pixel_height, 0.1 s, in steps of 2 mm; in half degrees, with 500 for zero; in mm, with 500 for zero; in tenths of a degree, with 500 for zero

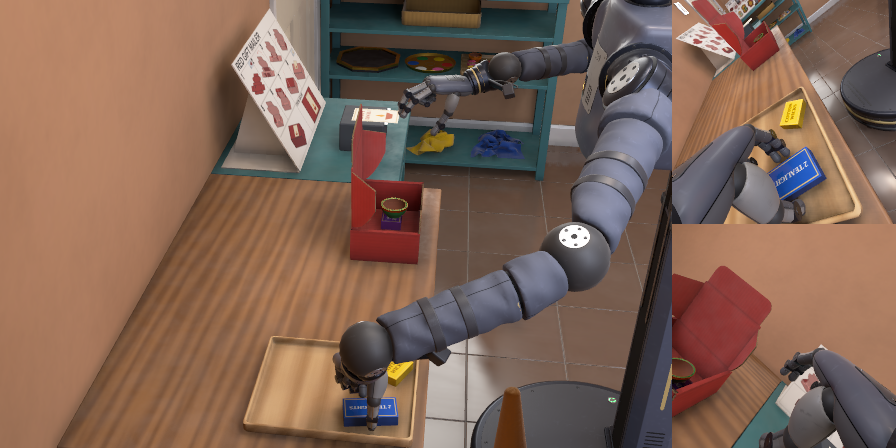R 188 800 1795, -56 82 -13, -80 -57 -18, 76, tips 15 1 124, 23 92 125, 6 92 125, -10 40 66, -21 39 59. L 55 935 1023, 0 100 0, 3 0 -100, 56, tips 15 -11 124, 24 -82 125, 6 -83 126, -10 -40 66, -22 -39 60. Base. Camera 1763, 0 51 86, 100 0 0

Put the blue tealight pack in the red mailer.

R419120482500500500499t500500500i500500500m500499500r500500500l500500500 L369408411500500500499t500500500i500500500m500500500r500500500l501499500
